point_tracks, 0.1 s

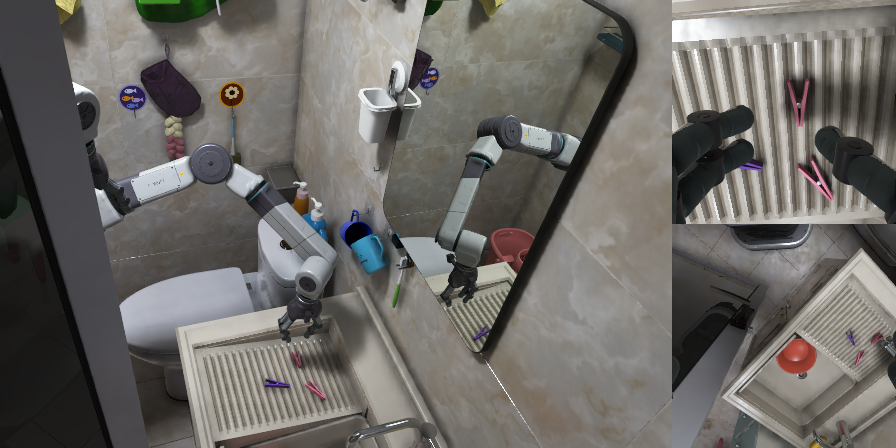R -432 2 985, -12 75 65, 42 -56 72, 126, tips 0 -75 146, 12 74 147, -12 74 147. L -107 306 1542, -21 75 62, 95 1 31, 37, tips 0 28 145, 12 -26 147, -12 -26 147. Camera 1348, 12 -75 -65
0: (78.9, 169.1, 0.907)
1: (59.4, 248.5, 0.933)
2: (119.9, 202.2, 1.038)
3: (0.000, -0.075, 0.146)
4: (0.012, 0.074, 0.147)
5: (-0.012, 0.074, 0.147)
10: (304.3, 304.9, 1.467)
11: (306.5, 332.9, 1.551)
12: (286.5, 334.0, 1.533)
13: (0.000, 0.028, 0.145)
14: (0.012, -0.026, 0.147)
15: (-0.012, -0.026, 0.147)

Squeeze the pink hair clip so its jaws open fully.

0: (78.9, 169.5, 0.907)
1: (59.3, 248.9, 0.933)
2: (119.9, 202.5, 1.038)
10: (305.1, 310.5, 1.482)
11: (307.3, 337.4, 1.567)
12: (287.9, 340.1, 1.546)
13: (0.000, 0.027, 0.146)
